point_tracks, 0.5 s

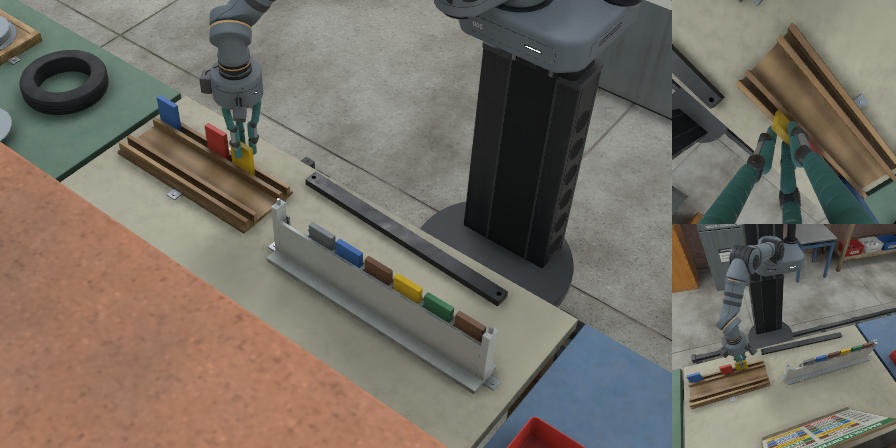R -190 -159 2048, 2 69 72, -64 56 -52, 20. Base. Camera 2254, -2 -69 -73
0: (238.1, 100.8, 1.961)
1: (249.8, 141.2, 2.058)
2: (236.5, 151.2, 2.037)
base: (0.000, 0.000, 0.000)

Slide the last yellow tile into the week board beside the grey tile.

0: (240.7, 78.8, 1.922)
1: (246.4, 123.6, 2.015)
2: (235.2, 130.8, 1.996)
